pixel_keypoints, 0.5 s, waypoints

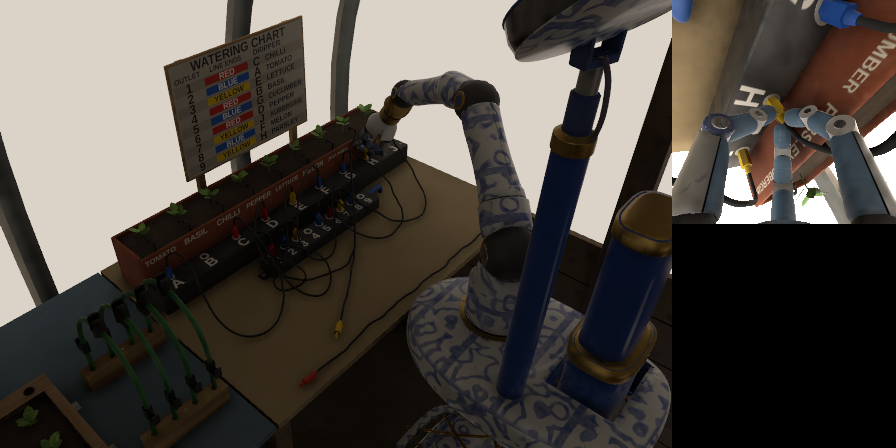R 90 -226 1808, -37 45 81, -63 -76 14, 9, tips 0 -18 147, 10 4 144, -9 3 143. Base. Camera 1037, -1 -79 -62

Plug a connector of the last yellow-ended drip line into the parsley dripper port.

R547347498531387499527379498t500500500i494499498m508500496 B500500500
